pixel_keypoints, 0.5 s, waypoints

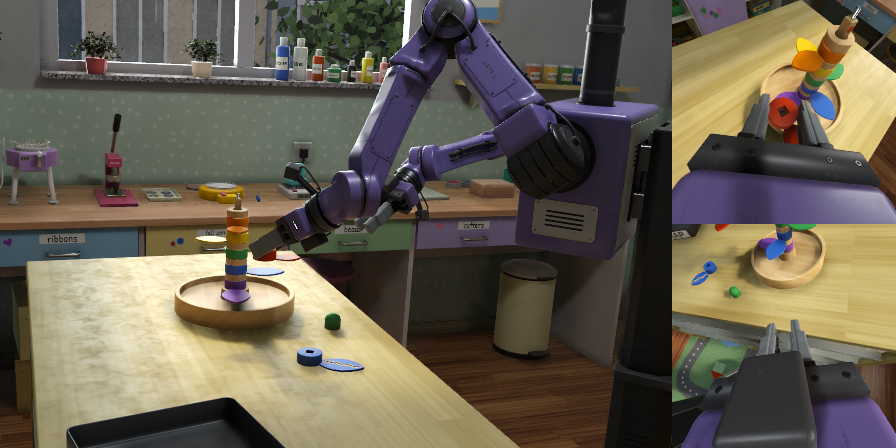R 63 1 1771, -65 65 -40, -65 -21 73, 20. L -125 40 1487, -75 43 50, 48 -17 86, 40. Camera 543, 6 -97 -23

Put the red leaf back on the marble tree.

R564446500 L471381516430425512415431518
